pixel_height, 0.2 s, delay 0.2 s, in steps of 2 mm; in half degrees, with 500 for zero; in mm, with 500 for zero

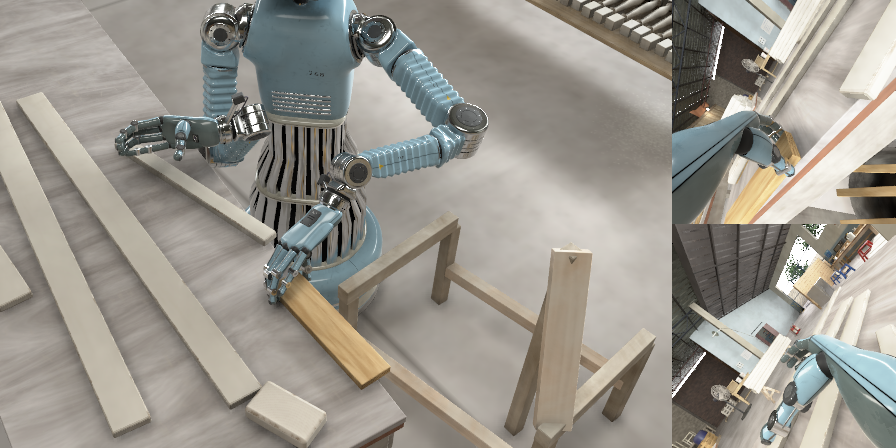R -363 1091 1334, -30 -4 -95, -95 0 30, 108, tips 16 23 126, 25 155 127, 7 155 127, -11 156 122, -28 156 103. L -42 1248 1118, 20 95 -25, 79 0 62, 65, tips 16 -75 127, 26 -156 128, 7 -156 130, -13 -175 116, -32 -164 95. Camera 2022, 2 70 72, 100 -3 0

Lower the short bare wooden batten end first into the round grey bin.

R149147466 L297255418517498521485t502486495i500510503m500507502r500500500l500501501
